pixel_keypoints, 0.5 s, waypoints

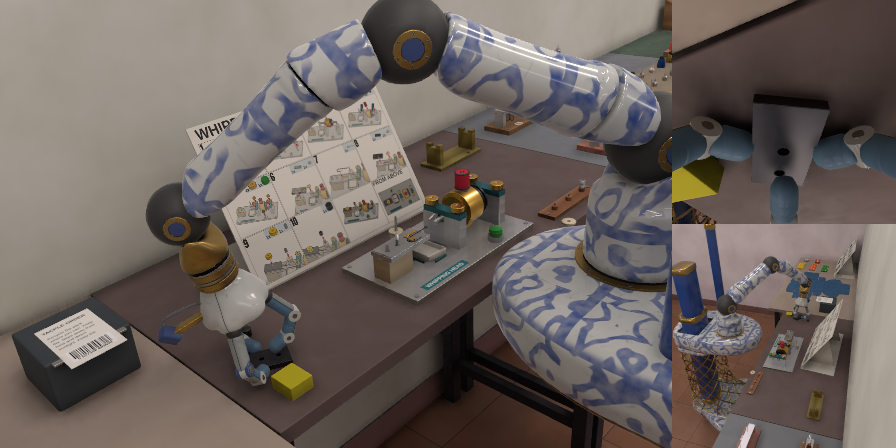R -91 182 945, 37 77 52, 9 -58 81, 31, tips 0 -29 133, 20 17 132, -13 7 127. Base. Camera 581, -9 -89 -45

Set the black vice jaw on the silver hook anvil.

R390582489429692496433663484t500510496i495487494m501500499 B500500500
